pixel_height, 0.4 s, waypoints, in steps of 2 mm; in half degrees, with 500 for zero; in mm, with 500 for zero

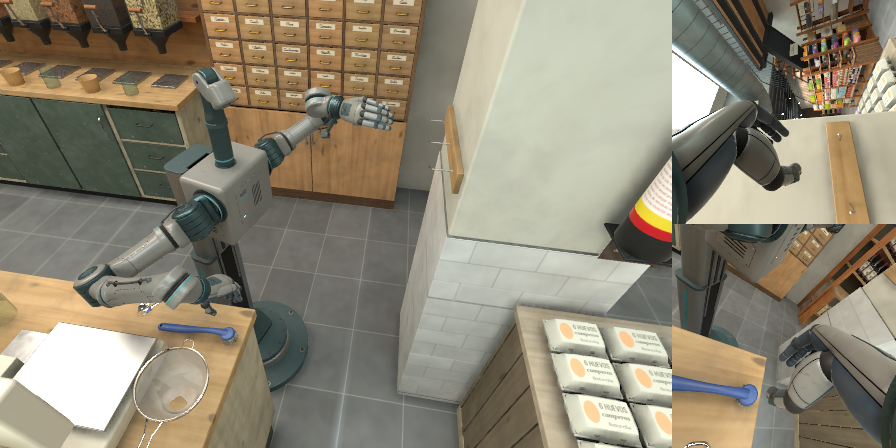R -298 839 576, 0 100 -3, 47 3 88, 42, tips 15 19 122, 21 76 123, 4 76 123, -12 77 119, -28 78 107. L 146 503 948, 96 27 -3, -10 47 88, 44, tips 15 -18 122, 21 -77 123, 4 -77 123, -12 -78 120, -27 -80 107. Camera 1897, 1 68 73, 100 -2 0

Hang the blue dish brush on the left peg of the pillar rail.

R193318497500462499499t500500500i500500500m500500500r500500500l500500500 L378138686518522455501t500500500i500499500m500500500r500500500l500500500
